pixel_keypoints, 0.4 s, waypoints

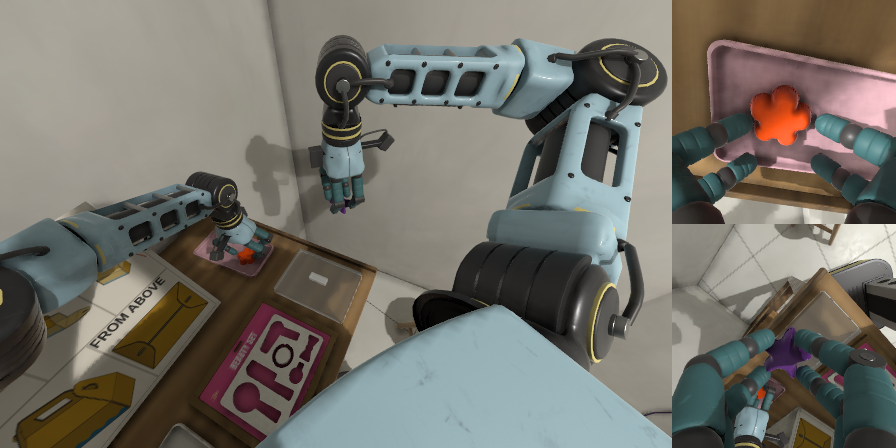R 9 -49 461, 0 64 77, 31 73 -61, 15, tips 19 -15 129, 19 16 130, -19 19 130, -19 -20 131. L -231 69 615, 1 59 81, -98 -15 12, 44, tips 19 30 114, 19 -30 114, -19 -30 114, -19 30 114. Base. Head -38 50. Camera 525, 0 -64 -77

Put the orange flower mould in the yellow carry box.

R504381500502457490505467510t499505498i500489496m500486495r500516495 L397501508403536507425542507t500500500i500500500m500500500r500500500 B500500500
